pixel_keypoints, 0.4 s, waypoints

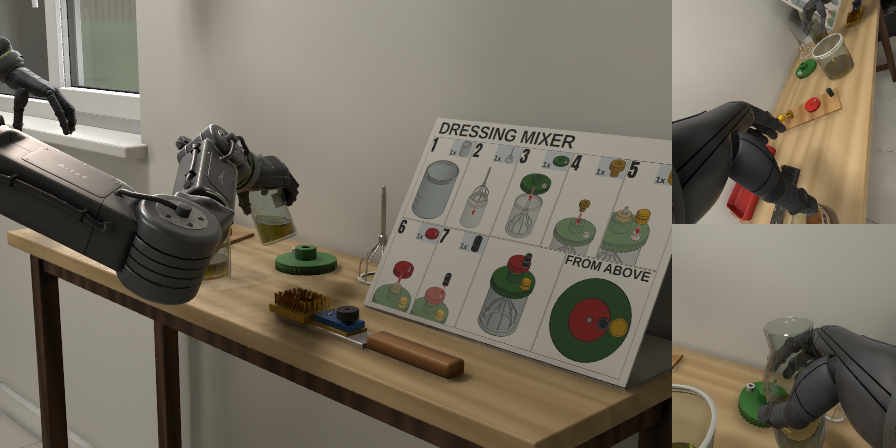R -113 -39 1427, -4 61 79, 76 -49 42, 35, tips 13 7 104, 26 50 104, 4 59 106, -10 63 102, -23 60 92. L -529 -169 1643, 8 98 20, -99 7 7, 77, tips 13 5 104, 18 -84 106, 3 -84 105, -11 -84 102, -23 -81 89. Base. Camera 394, 1 -98 -21

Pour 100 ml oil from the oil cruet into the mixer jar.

R464386456455462470479449460t504546485i491482493m500484494r501493499l501498500 L198259500181363500235356500i500500500m500500501r500500500l499497498 B500500500
